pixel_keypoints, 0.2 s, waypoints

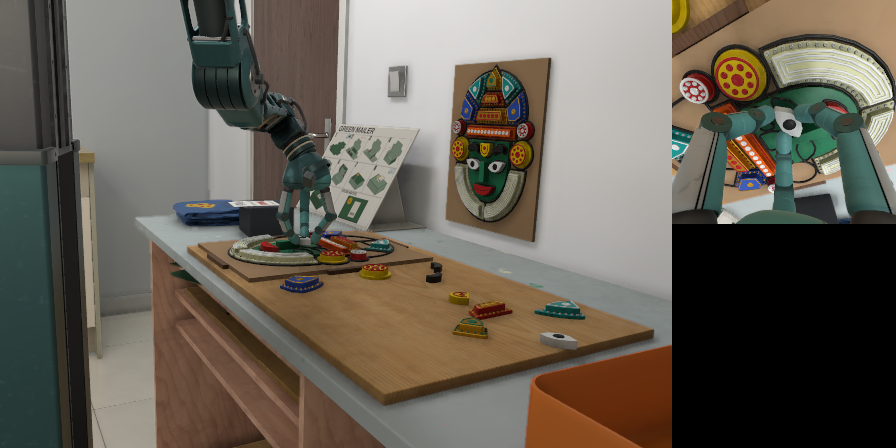R -60 22 1172, -3 98 18, -91 -10 40, 25, tips 0 -20 152, 19 11 152, -19 11 152. Base. Camera 302, 3 -98 -18

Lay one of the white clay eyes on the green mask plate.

R470429501476521503462519498t500502499i494497497m505498498 B500500500
